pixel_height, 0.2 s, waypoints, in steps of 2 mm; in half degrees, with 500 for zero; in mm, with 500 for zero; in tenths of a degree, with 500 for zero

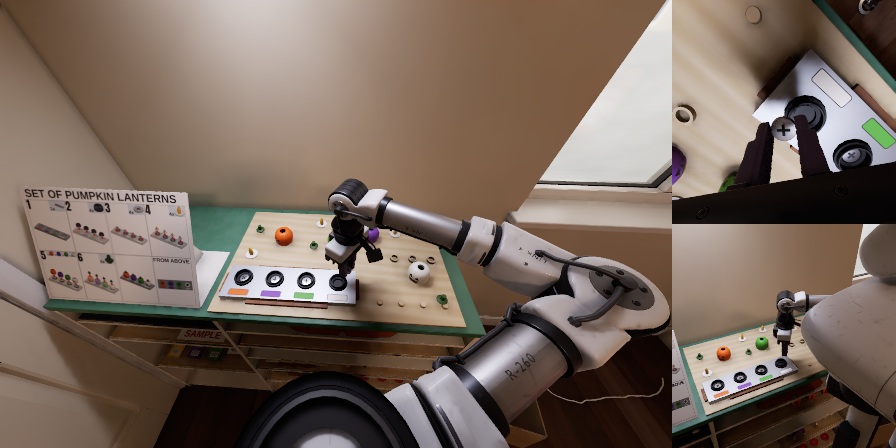R 29 490 356, 1 100 0, -63 1 -78, 23. Base. Camera 1451, 0 68 73, 100 0 0

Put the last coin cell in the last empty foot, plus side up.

R338273475500500501490 B499500500
